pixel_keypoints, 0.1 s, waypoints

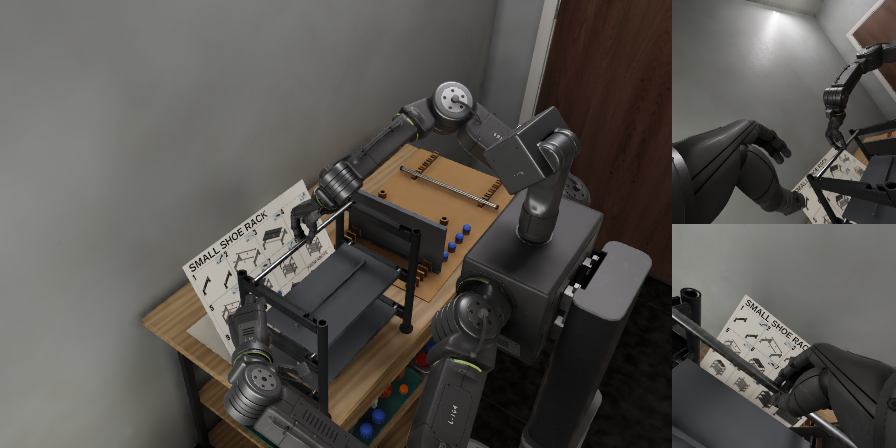R -68 33 1557, 2 83 56, -77 -35 54, 7, tips 12 31 104, 18 50 105, 4 51 105, -8 34 55, -18 33 50. L -127 166 1210, 4 5 100, 24 97 -6, 41, tips 9 -5 104, 18 -59 105, 3 -59 105, -8 -34 56, -18 -33 50. Base. Camera 1407, 0 -74 -67

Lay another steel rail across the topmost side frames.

R467454500472524502466518499t501513495i500494498m500496498r500500500l500500500 L416648500431667500423612501t500500499i500500499m500499500r500500499l500500499 B500500500
